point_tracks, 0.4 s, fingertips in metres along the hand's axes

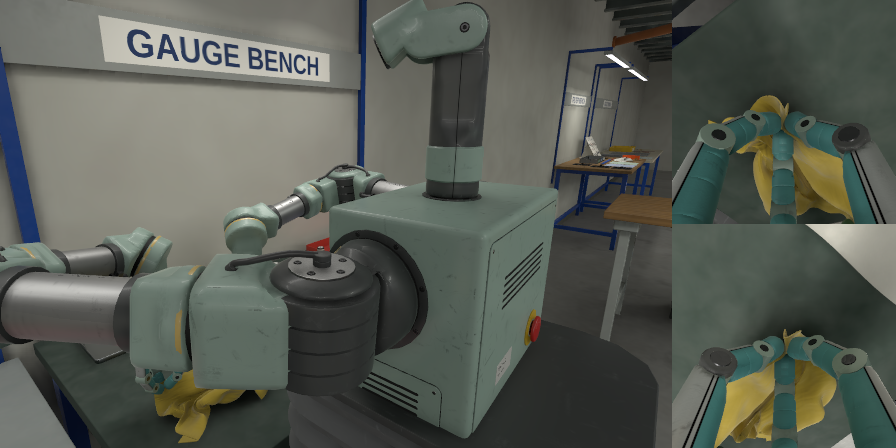R -178 241 846, 1 96 26, 75 17 -64, 4, tips 0 -9 147, 8 7 147, -9 6 147. L -308 280 704, 0 96 27, -75 -18 64, 4, tips 0 10 147, 9 -6 147, -8 -6 146. Base. Camera 1372, 0 -97 -26
0: (248.0, 284.1, 0.815)
1: (248.1, 334.2, 0.854)
2: (255.0, 338.2, 0.839)
3 thumb: (0.000, -0.009, 0.147)
4 index: (0.008, 0.007, 0.147)
5 middle: (-0.009, 0.006, 0.147)
10: (152.3, 320.1, 0.671)
11: (157.9, 378.0, 0.711)
12: (164.3, 383.8, 0.696)
13 thumb: (0.000, 0.010, 0.147)
14 index: (0.009, -0.006, 0.147)
15 middle: (-0.008, -0.006, 0.146)
base: (0.000, 0.000, 0.000)

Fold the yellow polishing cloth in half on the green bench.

0: (248.5, 261.8, 0.798)
1: (247.6, 313.0, 0.840)
2: (254.0, 316.7, 0.826)
3 thumb: (0.000, -0.006, 0.146)
4 index: (0.008, 0.005, 0.147)
5 middle: (-0.008, 0.005, 0.147)
10: (150.1, 294.2, 0.654)
11: (154.7, 354.0, 0.696)
12: (160.7, 359.5, 0.682)
13 thumb: (0.000, 0.008, 0.146)
14 index: (0.009, -0.005, 0.147)
15 middle: (-0.008, -0.005, 0.147)
